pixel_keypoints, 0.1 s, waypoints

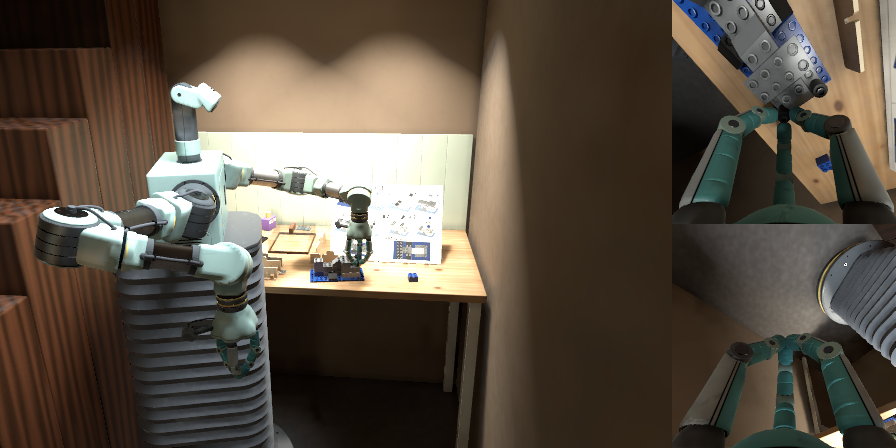R -198 299 1055, 2 94 34, -1 -34 94, 0, tips 0 -6 146, 7 6 146, -6 6 147. L 81 127 1805, 1 94 34, 10 -34 93, 11, tips 0 15 147, 13 -8 147, -8 -4 145. Base. Camera 810, -1 -94 -34

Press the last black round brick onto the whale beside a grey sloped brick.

R398640500402721500404712500t500504498i496498498m504498497 L523505501523551498523554504t500494498i495507497m502500499 B500500500
